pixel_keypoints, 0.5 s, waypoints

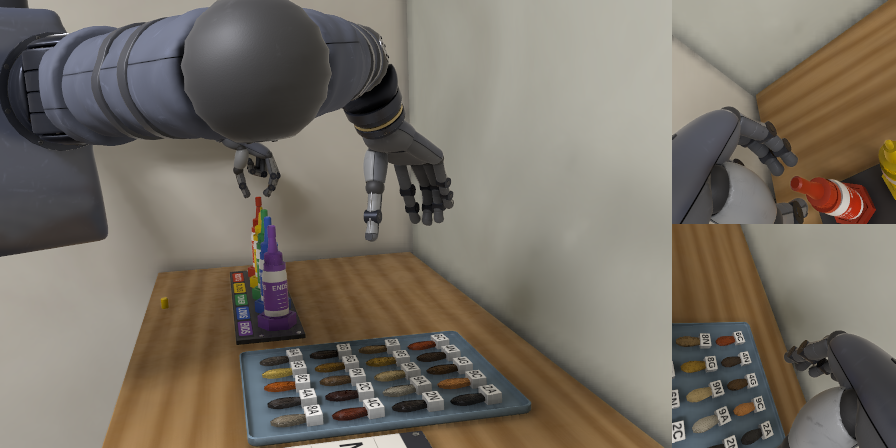R 75 -2 870, 5 98 18, 57 -17 80, 96, tips 15 -12 123, 21 106 124, 4 106 125, -13 107 122, -28 104 102. L -173 -72 1538, 4 98 18, -96 9 -25, 29, tips 15 -25 125, 24 -69 126, 6 -69 126, -10 -42 61, -22 -40 55. Base. Camera 395, -5 -98 -18

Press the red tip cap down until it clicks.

R556351500 L407366501399450501423446502t500501500i500499500m500499500r500502505l501502505 B500500500
